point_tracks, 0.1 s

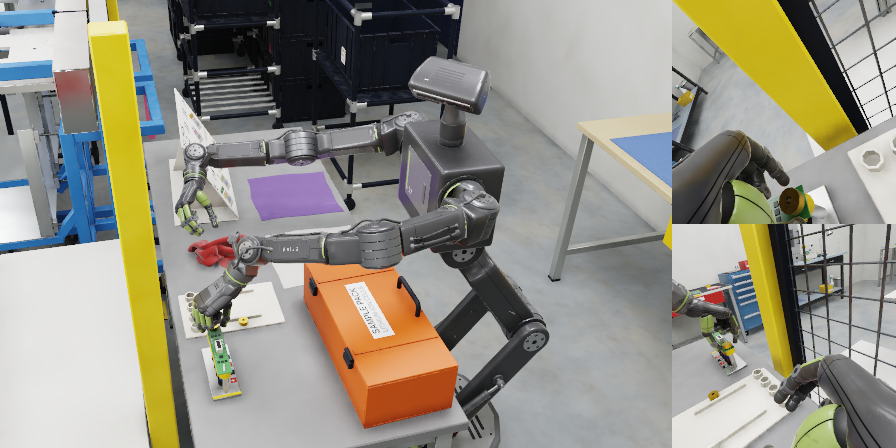R -346 8 1988, 52 85 -6, -61 32 -73, 40, tips 15 19 125, 24 74 125, 7 74 125, -10 40 66, -22 39 59. L -287 236 1736, -3 83 56, 91 -21 36, 20, tips 15 -22 124, 15 -71 126, 7 -43 74, -10 -40 66, -21 -39 59. Base. Camera 1257, 3 -83 -55
0: (182.7, 187.6, 1.995)
1: (213.5, 222.3, 2.010)
2: (197.1, 229.5, 1.966)
3: (0.015, 0.019, 0.125)
4: (0.024, 0.074, 0.125)
5: (0.007, 0.074, 0.125)
6: (-0.010, 0.040, 0.066)
7: (-0.022, 0.039, 0.059)
10: (208.4, 283.7, 1.669)
11: (220.1, 321.9, 1.743)
12: (203.5, 326.3, 1.728)
13: (0.015, -0.022, 0.124)
14: (0.015, -0.071, 0.126)
15: (0.007, -0.043, 0.074)
16: (-0.010, -0.040, 0.066)
17: (-0.021, -0.039, 0.059)
base: (0.000, 0.000, 0.000)

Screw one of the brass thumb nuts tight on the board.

0: (182.6, 187.6, 1.995)
1: (213.5, 222.3, 2.010)
2: (197.0, 229.6, 1.966)
5: (0.007, 0.074, 0.126)
6: (-0.010, 0.040, 0.065)
7: (-0.021, 0.039, 0.059)
10: (208.4, 284.1, 1.670)
11: (218.7, 322.6, 1.743)
12: (204.9, 326.3, 1.731)
13: (0.015, -0.025, 0.124)
14: (0.015, -0.068, 0.126)
15: (0.006, -0.043, 0.074)
16: (-0.009, -0.040, 0.066)
17: (-0.021, -0.038, 0.059)
